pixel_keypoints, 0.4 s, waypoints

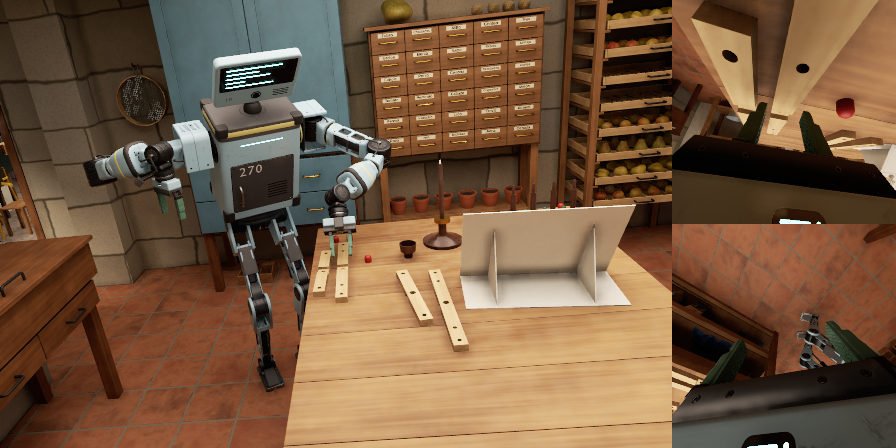R -554 -38 1750, 11 93 36, -71 -18 68, 110. L 19 98 1741, 7 94 -32, 99 -10 -6, 47. Base. Camera 1567, -11 -93 -36

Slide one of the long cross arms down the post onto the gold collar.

R330432500 L502503500514551500495554500 B500500500
